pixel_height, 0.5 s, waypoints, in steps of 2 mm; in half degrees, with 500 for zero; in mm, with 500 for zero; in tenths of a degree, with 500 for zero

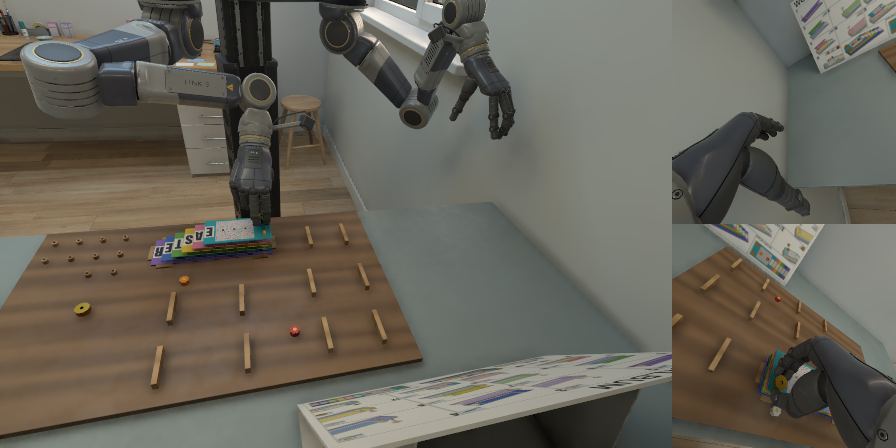R -119 440 578, -1 100 0, 6 0 -100, 20, tips 16 29 124, 25 63 126, 6 65 126, -9 40 58, -22 41 52. L 333 279 746, 3 100 -3, -56 4 83, 96, tips 15 12 123, 21 -106 124, 4 -106 125, -13 -107 122, -28 -104 102. Base. Camera 1311, 5 62 79, 100 -8 0

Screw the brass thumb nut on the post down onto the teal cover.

R260213436501396500507t500497500i500505500m500503499r499499506l500499504 L473123516500500500500t500500500 B500500500
